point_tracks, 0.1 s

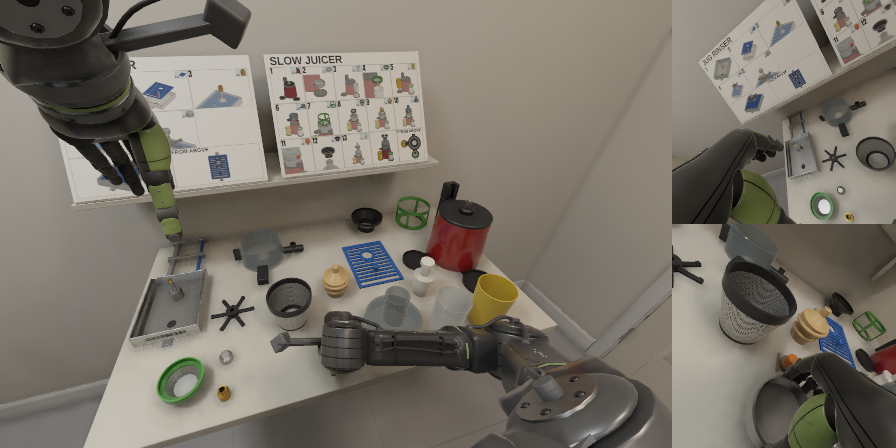R -4 279 613, 0 81 59, 1 -59 81, 81, tips 15 -1 125, 21 95 126, 4 96 125, -13 91 121, -28 91 108. L -194 -23 313, 0 81 58, 53 49 -69, 96, tips 15 12 123, 21 -106 124, 4 -106 125, -13 -107 122, -28 -104 102. Base. Head -32 36. Camera 618, 0 -81 -58
0: (333.1, 314.8, 0.542)
1: (332.9, 370.4, 0.572)
2: (333.4, 327.2, 0.654)
3: (0.015, -0.001, 0.125)
4: (0.021, 0.095, 0.126)
5: (0.004, 0.096, 0.125)
6: (-0.013, 0.091, 0.121)
7: (-0.028, 0.091, 0.108)
10: (117.1, 87.1, 0.243)
11: (171.5, 228.3, 0.273)
12: (161.3, 182.9, 0.353)
13: (0.015, 0.012, 0.123)
14: (0.021, -0.106, 0.124)
15: (0.004, -0.106, 0.125)
16: (-0.013, -0.107, 0.122)
17: (-0.028, -0.104, 0.102)
base: (0.000, 0.000, 0.000)
head: (-0.555, 0.621)

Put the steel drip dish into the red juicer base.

0: (333.2, 309.4, 0.533)
1: (333.0, 362.7, 0.569)
2: (333.5, 325.8, 0.638)
3: (0.015, 0.013, 0.126)
4: (0.020, 0.086, 0.127)
5: (0.004, 0.090, 0.125)
6: (-0.013, 0.089, 0.121)
7: (-0.028, 0.091, 0.109)
10: (116.5, 87.1, 0.243)
11: (171.2, 228.3, 0.273)
12: (161.0, 182.8, 0.353)
head: (-0.555, 0.624)
